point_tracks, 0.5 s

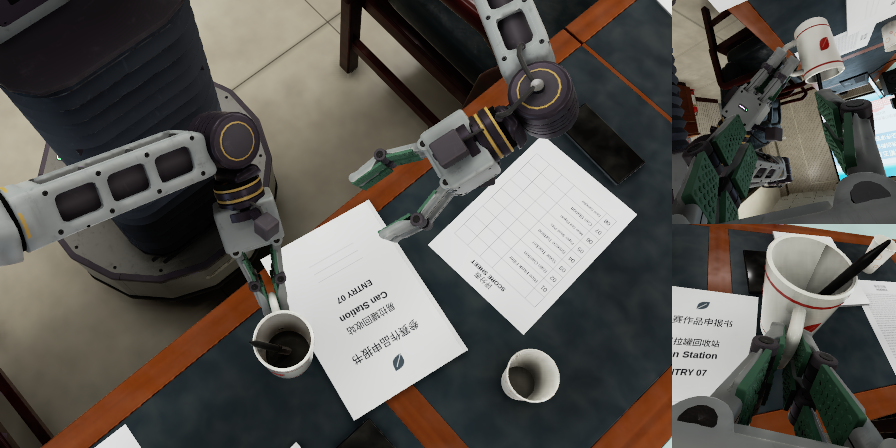R -89 101 954, 24 91 35, -95 29 -11, 10. L 56 -25 860, -81 52 27, 44 85 -30, 68. Camera 1078, 1 -35 -94
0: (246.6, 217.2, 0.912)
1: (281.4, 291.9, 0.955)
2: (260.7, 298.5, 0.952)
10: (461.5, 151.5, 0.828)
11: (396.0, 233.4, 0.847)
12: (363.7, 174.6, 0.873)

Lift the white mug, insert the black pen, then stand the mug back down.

0: (227.4, 292.4, 0.913)
1: (251.3, 368.1, 0.954)
2: (237.0, 370.9, 0.952)
10: (504.9, 120.0, 0.799)
11: (440.3, 212.9, 0.814)
12: (397.3, 138.8, 0.847)
